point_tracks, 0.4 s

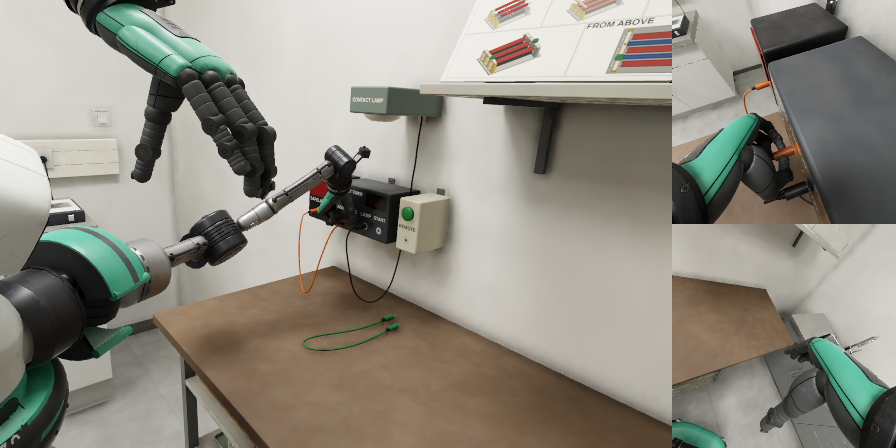R -120 -44 381, -5 96 27, 98 10 -19, 96, tips 15 -12 123, 21 106 124, 4 106 125, -13 107 122, -28 104 102. L 35 7 1168, 43 83 35, 65 -1 -76, 0, tips 17 -36 105, 18 -57 108, 6 -45 63, -10 -43 56, -22 -41 52. Base. Camera 531, 5 -96 -27
0: (194.5, 27.1, 0.349)
1: (142.1, 168.8, 0.393)
2: (261.9, 179.2, 0.370)
3: (0.015, -0.012, 0.123)
4: (0.021, 0.106, 0.124)
5: (0.004, 0.106, 0.125)
6: (-0.013, 0.107, 0.122)
7: (-0.028, 0.104, 0.102)
10: (328.7, 187.6, 1.126)
11: (350.3, 225.7, 1.160)
12: (345.3, 225.8, 1.175)
13: (0.017, -0.036, 0.105)
14: (0.018, -0.057, 0.108)
15: (0.006, -0.045, 0.063)
16: (-0.010, -0.043, 0.056)
17: (-0.022, -0.041, 0.052)
base: (0.000, 0.000, 0.000)

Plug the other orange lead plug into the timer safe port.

0: (197.6, 28.4, 0.350)
1: (144.7, 169.6, 0.393)
2: (264.4, 180.2, 0.371)
10: (331.5, 187.9, 1.130)
11: (352.9, 225.9, 1.165)
12: (347.9, 226.0, 1.180)
13: (0.022, -0.061, 0.088)
14: (0.024, -0.032, 0.088)
16: (-0.010, -0.043, 0.057)
